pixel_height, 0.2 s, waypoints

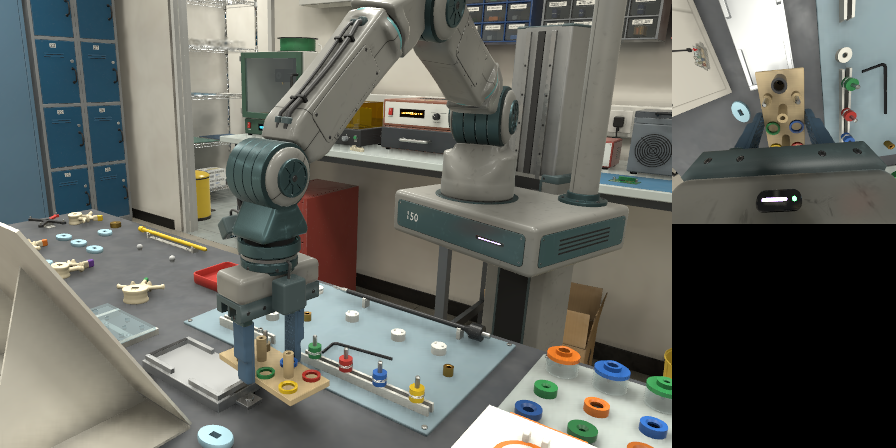R -71 327 571, -1 100 0, 71 1 70, 57. Camera 385, 0 27 96, 100 -2 0

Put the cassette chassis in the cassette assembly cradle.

R238343064500494500490
